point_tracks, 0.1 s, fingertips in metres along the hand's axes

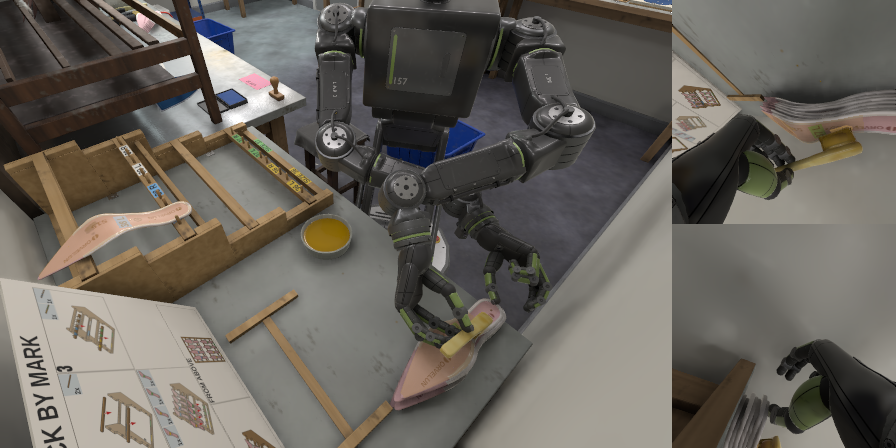R 319 138 597, -23 88 -42, 96 13 -26, 40, tips 14 19 124, 23 74 125, 6 75 125, -10 40 66, -21 39 60. L 182 155 485, 67 61 -41, 57 -79 -24, 4, tips 12 -37 123, 21 -53 126, 4 -58 126, -14 -60 121, -28 -65 110. Base. Camera 1387, -1 -67 -75
0: (512.3, 239.8, 0.647)
1: (493.7, 296.4, 0.605)
2: (530.1, 302.7, 0.589)
3 thumb: (0.014, 0.019, 0.124)
4 index: (0.023, 0.074, 0.125)
5 middle: (0.006, 0.075, 0.125)
6 ring: (-0.010, 0.040, 0.066)
7 little: (-0.021, 0.039, 0.060)
10: (397.7, 273.2, 0.534)
11: (464.4, 322.8, 0.482)
12: (453.8, 334.2, 0.488)
13 thumb: (0.012, -0.037, 0.123)
14 index: (0.021, -0.053, 0.126)
15 middle: (0.004, -0.058, 0.126)
16 ring: (-0.014, -0.060, 0.121)
17 little: (-0.028, -0.065, 0.110)
base: (0.000, 0.000, 0.000)

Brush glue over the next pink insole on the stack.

0: (511.3, 240.9, 0.649)
1: (492.3, 297.4, 0.608)
2: (529.1, 303.8, 0.591)
3 thumb: (0.023, 0.019, 0.125)
4 index: (0.023, 0.074, 0.126)
5 middle: (0.006, 0.074, 0.126)
10: (397.4, 273.7, 0.535)
11: (463.2, 324.3, 0.483)
12: (454.2, 333.9, 0.487)
13 thumb: (0.015, -0.049, 0.119)
14 index: (0.021, -0.047, 0.124)
15 middle: (0.004, -0.057, 0.125)
16 ring: (-0.013, -0.056, 0.119)
